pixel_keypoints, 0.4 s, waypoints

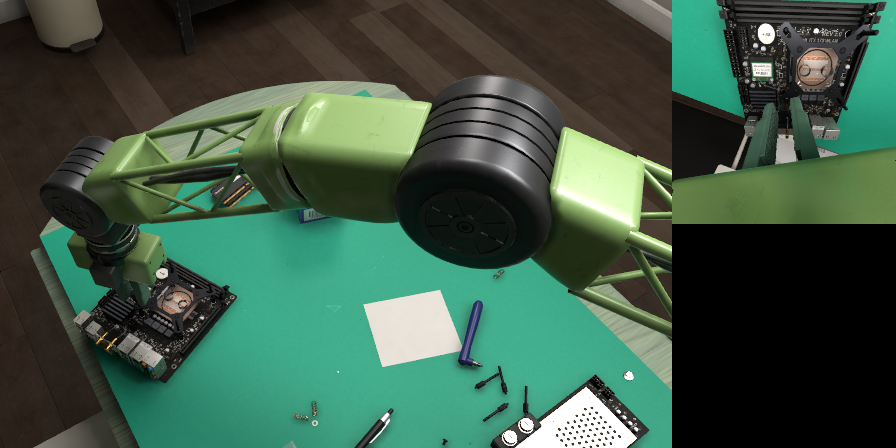R -289 107 975, -2 63 78, 96 22 -15, 18. Base. Camera 884, 2 -63 -78

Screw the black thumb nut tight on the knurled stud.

R282535500288616492314603508 B500500500
